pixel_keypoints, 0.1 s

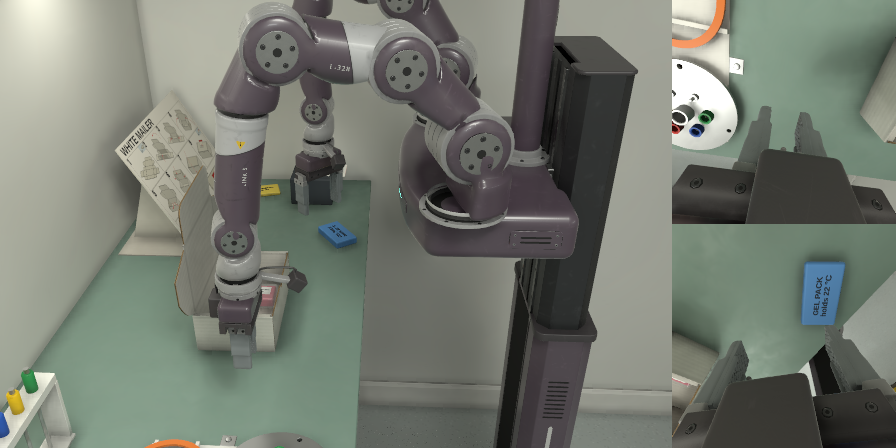R -36 -49 1494, 1 88 48, 76 -32 56, 84. L -145 206 1056, 0 88 48, 7 -47 88, 28. Base. Camera 1650, -2 -88 -48

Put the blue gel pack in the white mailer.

R495387526476467530514450521 L403598500
